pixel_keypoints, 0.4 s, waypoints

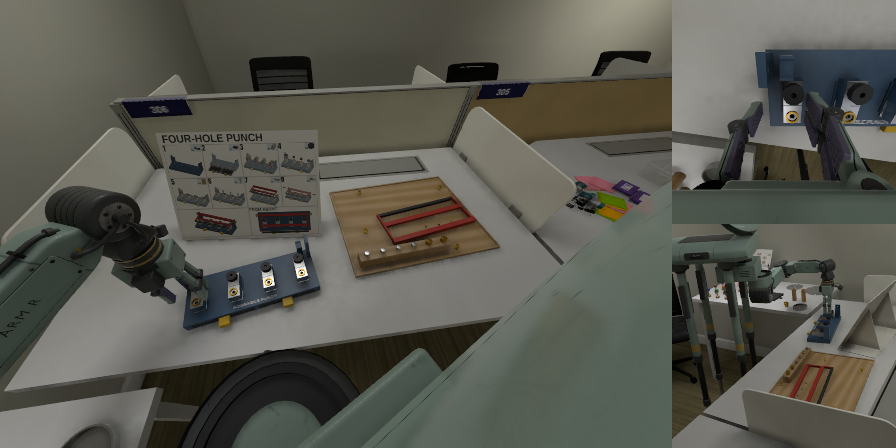R -328 149 490, 0 67 75, 95 -23 21, 54. Base. Head -32 48. Camera 539, 0 -67 -74

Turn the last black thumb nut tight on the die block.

R320529564333582554368569551 B500500500 E501500
